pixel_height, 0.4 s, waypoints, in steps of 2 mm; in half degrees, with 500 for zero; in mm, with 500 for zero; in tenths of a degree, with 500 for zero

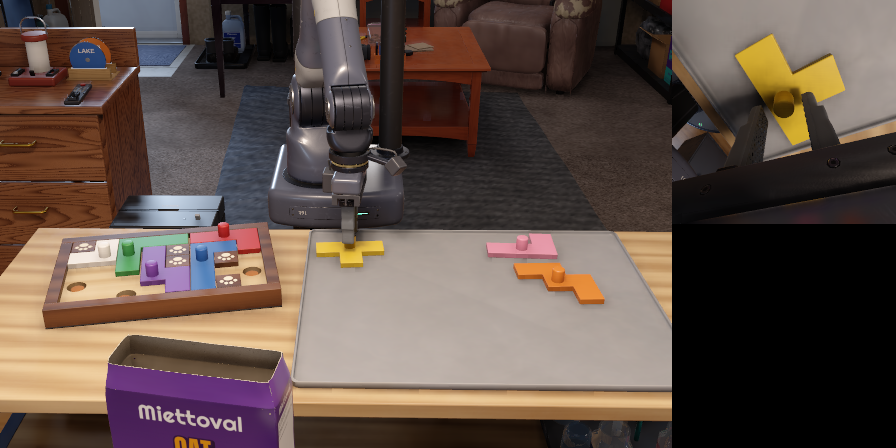R 19 642 1274, 0 100 0, -14 0 -99, 36. Base. Camera 1548, 0 44 90, 100 1 0

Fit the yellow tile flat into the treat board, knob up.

R349238445500500500500 B500500500
